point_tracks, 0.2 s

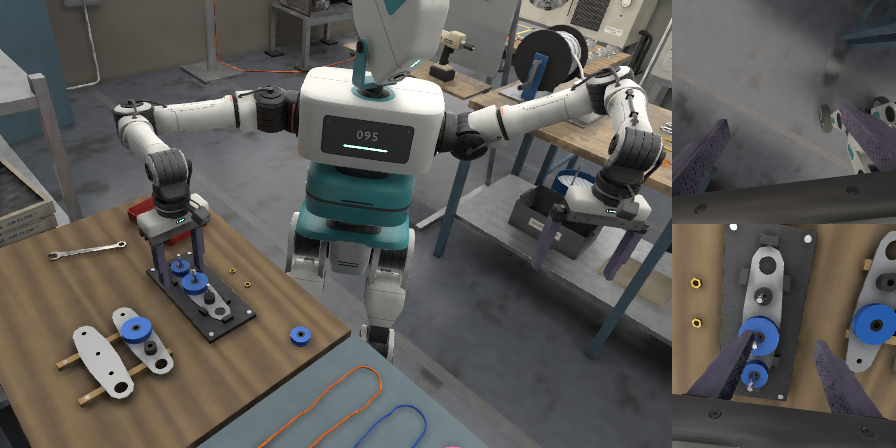R -327 101 1051, -9 78 61, -72 38 -59, 70. L 458 83 954, -9 79 61, -99 -14 3, 128. Base. Camera 845, 9 -79 -61
0: (174.8, 226.3, 0.977)
1: (199.6, 261.3, 1.078)
2: (161.4, 279.8, 1.025)
10: (598.3, 216.5, 0.881)
11: (533.9, 260.5, 0.957)
12: (610.9, 271.5, 0.952)
base: (0.000, 0.000, 0.000)

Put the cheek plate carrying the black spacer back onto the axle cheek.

0: (159.4, 242.3, 0.945)
1: (186.1, 277.2, 1.045)
2: (145.9, 296.9, 0.991)
10: (598.4, 216.5, 0.881)
11: (534.0, 260.5, 0.956)
12: (610.9, 271.6, 0.952)
